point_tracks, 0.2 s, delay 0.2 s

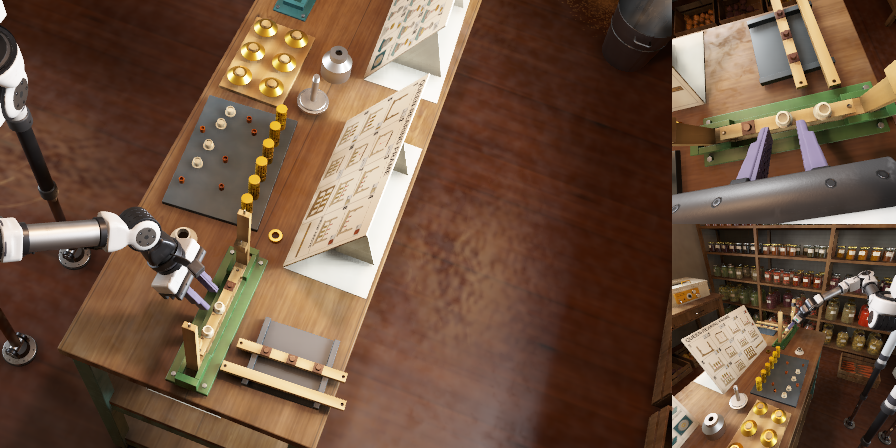R -255 142 1619, 44 60 67, -34 80 -49, 31. Base. Camera 2404, 12 -48 -87
0: (170.8, 260.6, 1.538)
1: (211.0, 284.2, 1.631)
2: (200.4, 305.9, 1.606)
base: (0.000, 0.000, 0.000)

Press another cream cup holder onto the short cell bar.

0: (164.9, 238.9, 1.546)
1: (205.2, 263.5, 1.639)
2: (194.5, 284.9, 1.614)
